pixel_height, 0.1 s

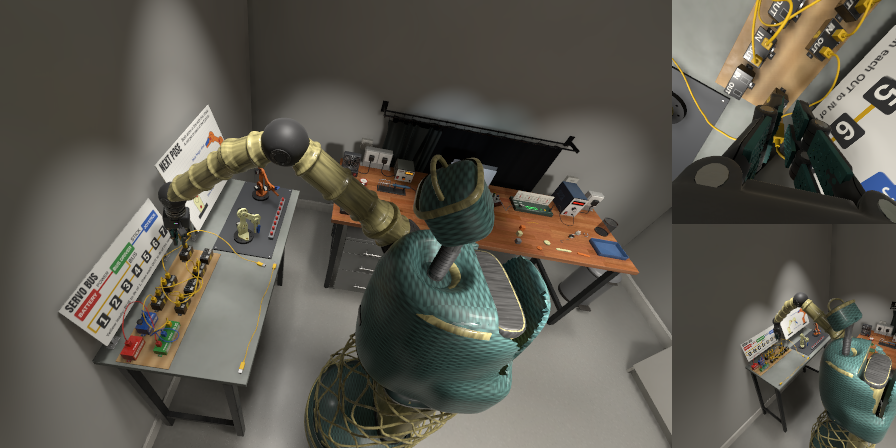R -446 966 815, -12 99 8, -96 -10 -26, 13. Base. Camera 1140, 10 70 71, 99 -15 0

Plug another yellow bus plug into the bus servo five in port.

R177241142515530504487 B500500500
